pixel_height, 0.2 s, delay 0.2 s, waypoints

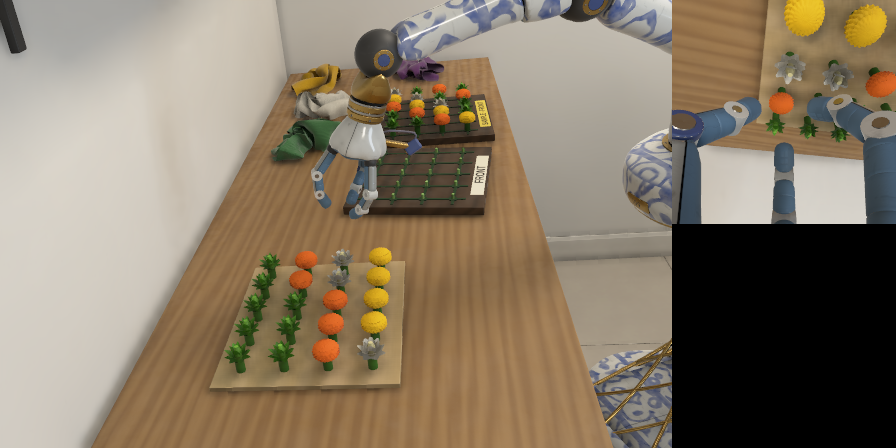R -45 522 1101, -31 95 -1, -40 -15 -90, 43, tips 0 -29 146, 25 15 147, -25 15 147. Base. Camera 663, -5 45 89, 99 11 0

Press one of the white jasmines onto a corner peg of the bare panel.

R333223111500502502501t500499499i500500500m500500500
